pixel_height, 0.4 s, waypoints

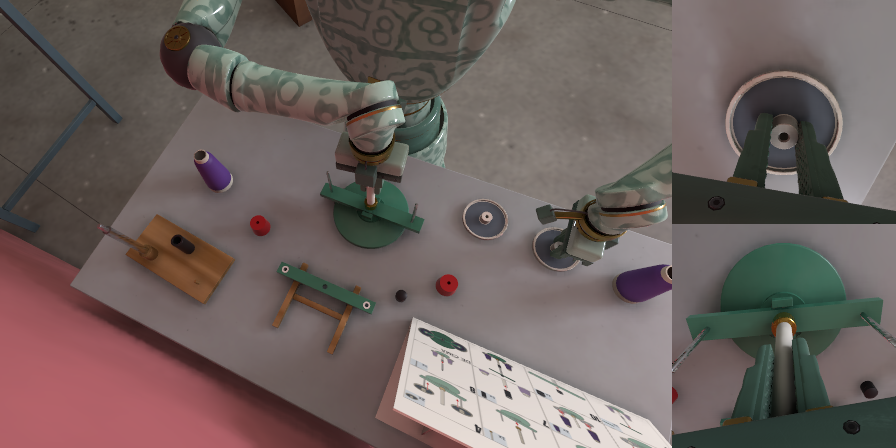R 18 619 320, 1 100 -2, 96 -1 -29, 15. L 388 731 226, -1 100 0, 41 1 91, 20. Base. Camera 748, -7 93 37, 100 8 0

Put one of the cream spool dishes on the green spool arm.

R369186127504604497485 L558246017500500500490 B500500500
